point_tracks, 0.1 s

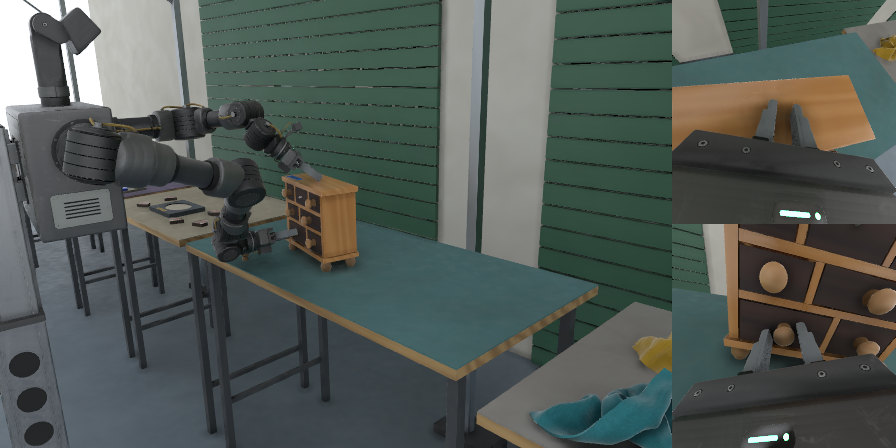R -140 31 1723, 88 -16 45, 42 -20 -89, 35. L -57 -144 1661, 79 55 27, 14 27 -95, 20. Base. Camera 574, -3 -96 -27
0: (253.2, 239.8, 1.669)
1: (286.8, 234.6, 1.747)
2: (292.9, 231.3, 1.698)
10: (283.4, 151.3, 1.629)
11: (316.8, 176.1, 1.642)
12: (315.3, 173.6, 1.681)
base: (0.000, 0.000, 0.000)

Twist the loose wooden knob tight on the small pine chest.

0: (253.6, 240.2, 1.670)
1: (288.4, 238.8, 1.744)
2: (291.9, 227.9, 1.704)
10: (284.2, 153.4, 1.632)
11: (317.2, 178.7, 1.646)
12: (315.7, 176.1, 1.684)
